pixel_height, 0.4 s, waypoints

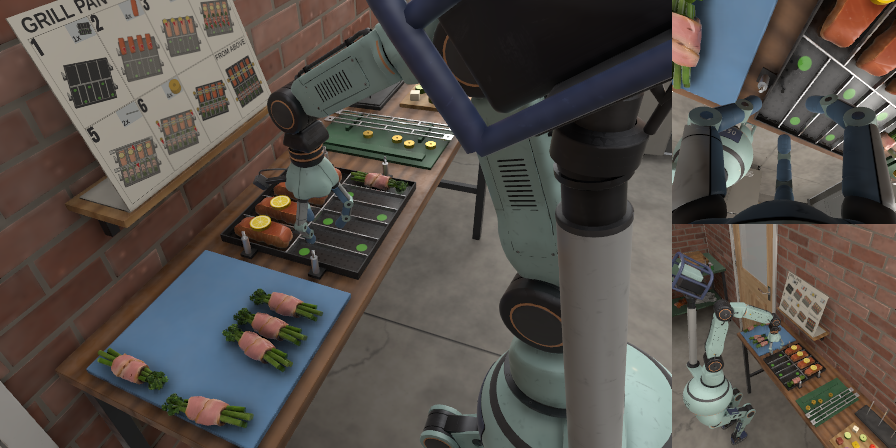R -90 590 749, 2 100 2, 44 -3 90, 58, tips 0 -37 147, 32 18 146, -32 19 146. Base. Camera 692, -6 62 78, 100 10 0

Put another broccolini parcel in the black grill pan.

R283278085497500503501t500500499i500500500m500500500 B500500500
